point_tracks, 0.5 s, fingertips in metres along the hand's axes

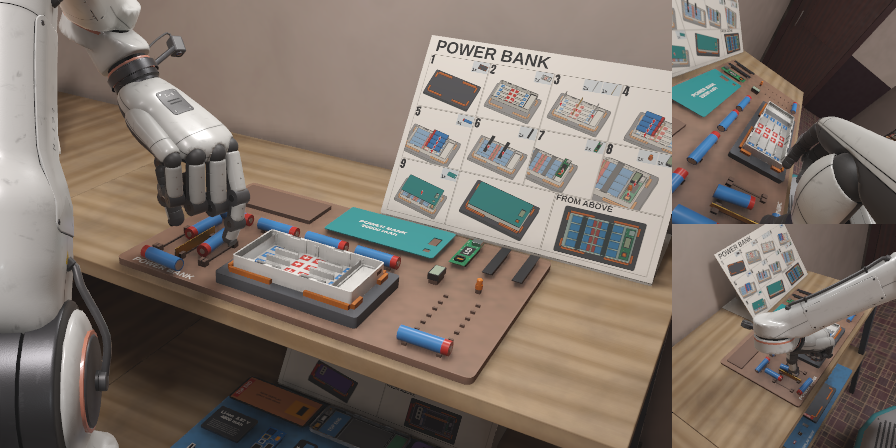R -177 -3 1045, 0 91 41, 82 24 -52, 49, tips 21 18 176, 21 115 178, 9 61 105, -14 57 94, -30 56 84. Camera 527, 4 -90 -43
0: (195.1, 133.9, 0.995)
1: (182.7, 214.4, 1.063)
2: (220.7, 226.8, 1.027)
3 thumb: (0.021, 0.018, 0.176)
4 index: (0.021, 0.115, 0.178)
5 middle: (0.009, 0.061, 0.105)
6 ring: (-0.014, 0.057, 0.094)
7 little: (-0.030, 0.056, 0.084)

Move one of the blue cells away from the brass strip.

0: (164.5, 132.7, 0.993)
1: (151.3, 212.3, 1.061)
2: (188.6, 225.9, 1.027)
3 thumb: (0.021, 0.017, 0.176)
